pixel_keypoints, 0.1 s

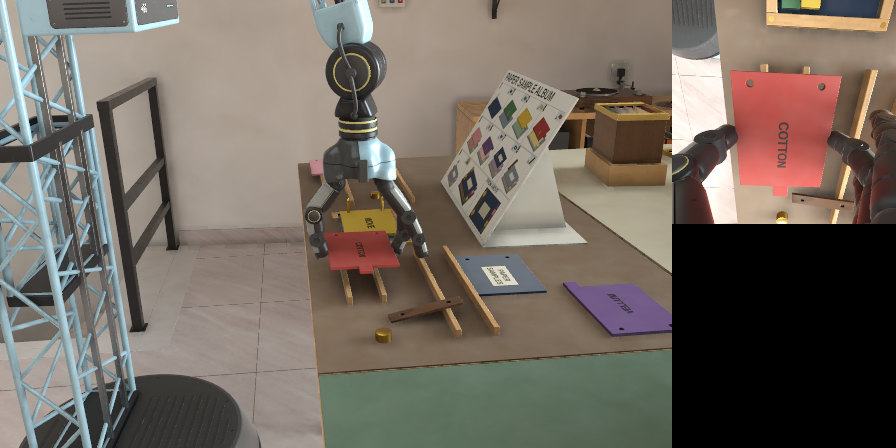R 40 31 1059, 3 94 34, 100 -5 6, 100, tips 0 -64 176, 30 101 174, 0 59 178, -30 95 177. Camera 448, -3 -94 -34

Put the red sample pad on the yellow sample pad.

R523398510493507510555501509t500517500i500500500m500475498r500500500
